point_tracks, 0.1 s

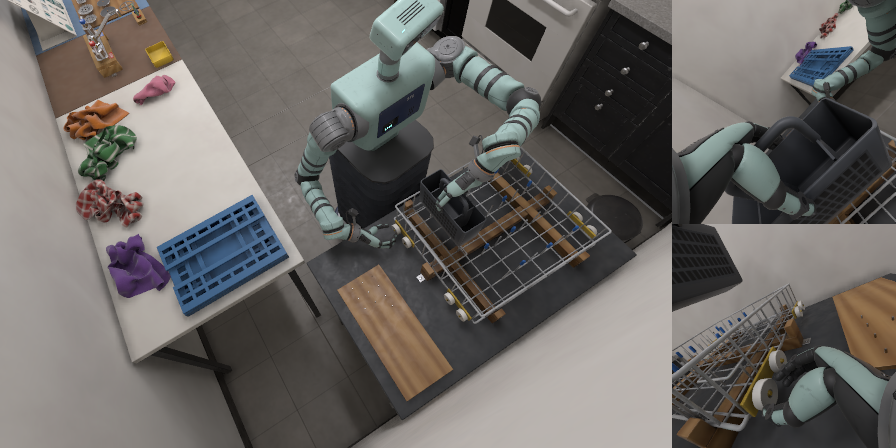R 187 27 1293, 82 -34 46, 50 82 -27, 32, tips 12 17 105, 20 60 106, 5 63 105. L 322 -66 1041, 10 44 89, 86 -50 15, 70, tips 12 2 104, 20 -81 105, 5 -81 106. Base. Camera 2101, -10 -44 -89
0: (361.8, 243.7, 1.238)
1: (384.9, 224.7, 1.300)
2: (393.1, 237.2, 1.286)
3: (0.012, 0.017, 0.105)
4: (0.020, 0.060, 0.106)
5: (0.005, 0.063, 0.105)
10: (459.4, 175.5, 0.934)
11: (463.8, 191.4, 1.048)
12: (437.6, 207.2, 1.035)
13: (0.012, 0.002, 0.104)
14: (0.020, -0.081, 0.105)
15: (0.005, -0.081, 0.106)
base: (0.000, 0.000, 0.000)

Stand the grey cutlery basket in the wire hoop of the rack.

0: (360.6, 242.8, 1.240)
1: (385.7, 226.7, 1.300)
2: (391.2, 235.8, 1.289)
3: (0.012, 0.023, 0.105)
4: (0.020, 0.054, 0.105)
5: (0.005, 0.053, 0.105)
10: (459.5, 175.2, 0.934)
11: (461.8, 192.5, 1.047)
12: (439.9, 205.7, 1.035)
13: (0.014, -0.024, 0.104)
14: (0.019, -0.069, 0.106)
15: (0.005, -0.069, 0.105)
